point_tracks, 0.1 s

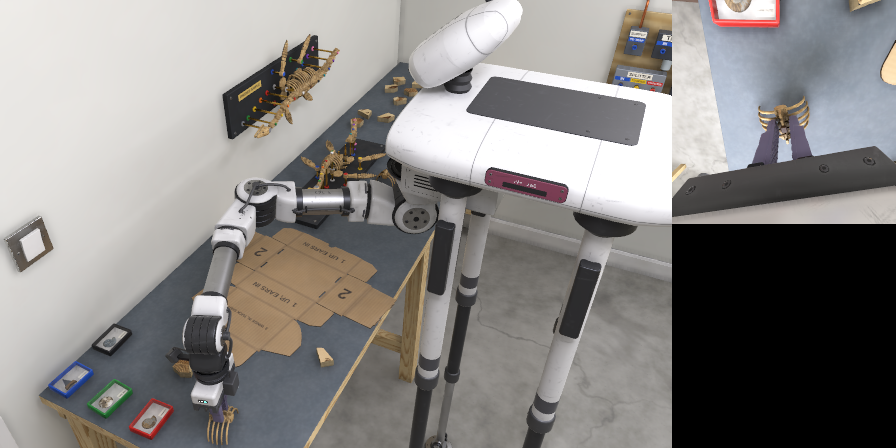R -233 377 1184, 1 80 60, 17 -59 79, 16. Base. Camera 1062, -1 -80 -60
0: (211.2, 371.5, 1.112)
1: (216.3, 417.8, 1.169)
2: (222.2, 402.6, 1.198)
base: (0.000, 0.000, 0.000)

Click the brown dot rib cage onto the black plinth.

0: (210.6, 367.6, 1.106)
1: (217.1, 410.8, 1.170)
2: (220.4, 402.5, 1.186)
